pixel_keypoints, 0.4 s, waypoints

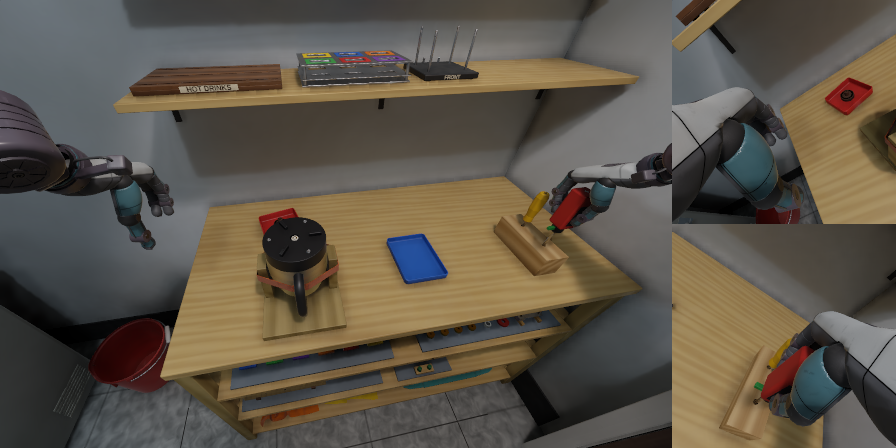R 599 -29 668, 1 75 67, -14 -66 74, 36, tips 22 30 153, 30 85 154, 6 86 154. L -355 -2 510, 0 74 68, 18 66 -73, 74, tips 21 -11 153, 30 -105 154, 6 -105 155. Base. Head -10 42. Camera 619, 0 -74 -67

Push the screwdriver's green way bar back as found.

R752439533729503539718488521t504539486i499474491m500486495 L286417499311524495327474503t500500500i500500500m500500500 B500500500 E499500
